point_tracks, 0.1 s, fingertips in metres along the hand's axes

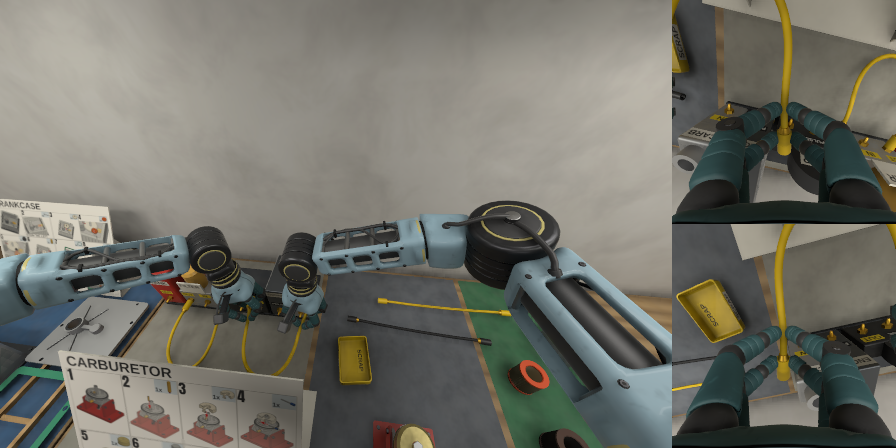R -77 224 543, -7 75 66, -95 -25 19, 2, tips 19 -10 132, 19 9 132, -19 11 130, -19 -13 130. L -218 214 557, 8 76 65, -99 13 -3, 3, tips 19 10 132, 19 -9 132, -19 -12 130, -19 13 130. Base. Camera 677, 0 -75 -66
0: (301.6, 287.8, 0.464)
1: (307.5, 316.7, 0.541)
2: (298.9, 313.7, 0.545)
3 thumb: (0.019, -0.010, 0.132)
4 index: (0.019, 0.009, 0.132)
5 middle: (-0.019, 0.011, 0.130)
6 ring: (-0.019, -0.013, 0.130)
10: (228.8, 280.4, 0.479)
11: (242.9, 309.5, 0.557)
12: (252.1, 308.2, 0.558)
13 thumb: (0.019, 0.010, 0.132)
14 index: (0.019, -0.009, 0.132)
15 middle: (-0.019, -0.012, 0.130)
16 ring: (-0.019, 0.013, 0.130)
base: (0.000, 0.000, 0.000)

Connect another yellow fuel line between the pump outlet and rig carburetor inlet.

0: (293.5, 304.3, 0.499)
1: (299.0, 329.1, 0.577)
2: (291.4, 327.6, 0.578)
3 thumb: (0.019, 0.031, 0.097)
4 index: (0.019, -0.042, 0.072)
5 middle: (-0.019, -0.038, 0.079)
6 ring: (-0.019, 0.036, 0.079)
10: (229.0, 296.4, 0.516)
11: (243.0, 321.6, 0.594)
12: (250.2, 321.8, 0.591)
13 thumb: (0.019, -0.031, 0.097)
14 index: (0.019, 0.042, 0.072)
15 middle: (-0.019, 0.037, 0.079)
16 ring: (-0.019, -0.036, 0.079)
base: (0.000, 0.000, 0.001)
